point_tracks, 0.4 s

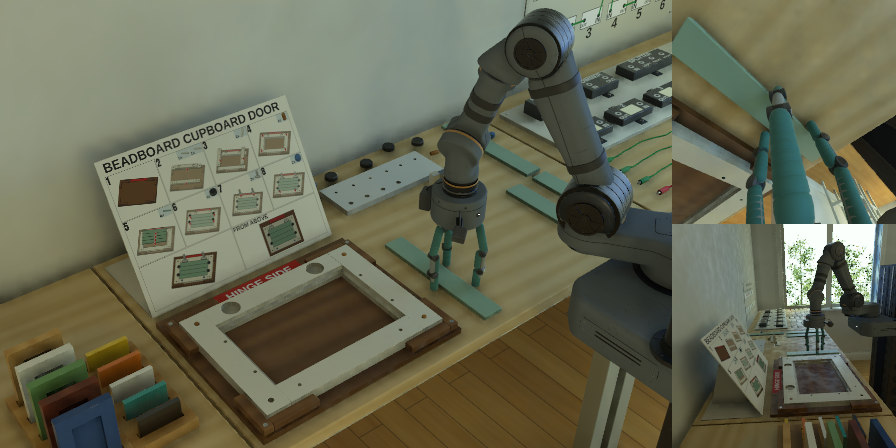R 224 98 1779, 0 81 58, 79 -36 50, 78. Base. Camera 1906, 0 -82 -58
0: (455.7, 223.0, 1.709)
1: (432.5, 283.5, 1.755)
2: (469.5, 264.0, 1.803)
base: (0.000, 0.000, 0.000)

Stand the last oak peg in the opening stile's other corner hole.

0: (456.3, 213.0, 1.701)
1: (432.9, 274.0, 1.746)
2: (470.1, 254.6, 1.795)
